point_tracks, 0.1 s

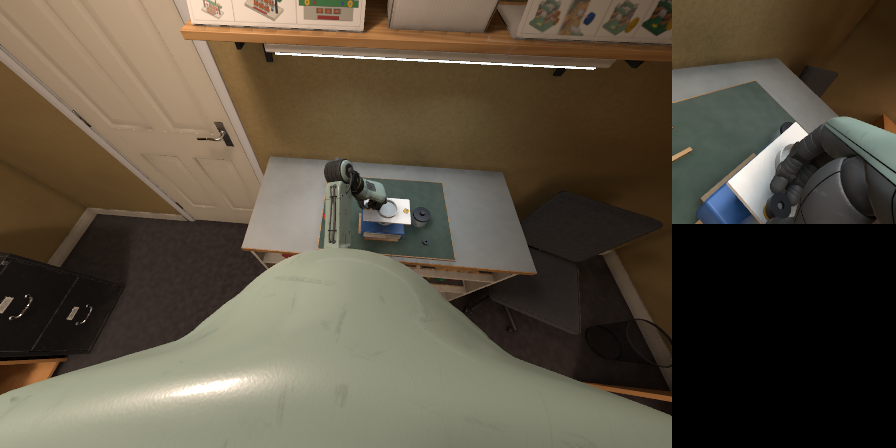R 128 -75 880, 0 47 88, 99 -13 7, 23, tips 17 35 149, 31 77 149, 8 76 150, -13 50 69. Camera 915, 0 -48 -88
0: (371.9, 184.8, 0.774)
1: (362.2, 204.5, 0.879)
2: (372.8, 203.3, 0.881)
3: (0.017, 0.035, 0.149)
4: (0.031, 0.077, 0.149)
5: (0.008, 0.076, 0.150)
6: (-0.013, 0.050, 0.069)

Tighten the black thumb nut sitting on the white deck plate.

0: (371.8, 184.6, 0.775)
1: (362.0, 204.4, 0.879)
2: (372.7, 203.1, 0.882)
3: (0.019, 0.035, 0.148)
5: (0.008, 0.077, 0.150)
